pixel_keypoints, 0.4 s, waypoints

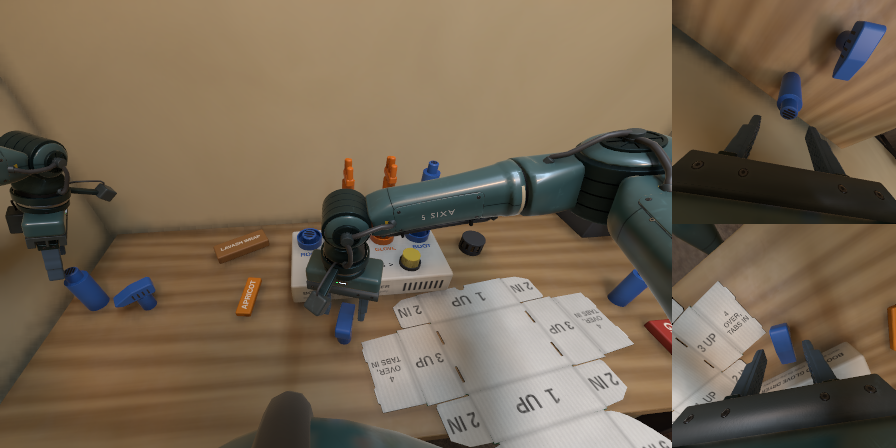R 15 150 510, 1 75 66, -97 -14 18, 50. L -521 69 541, -28 83 47, 56 54 -62, 62. Base. Head -8 41. Camera 542, 0 -76 -66

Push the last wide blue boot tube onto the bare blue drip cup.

R509589569527653560490643557 L210471500 B500500500
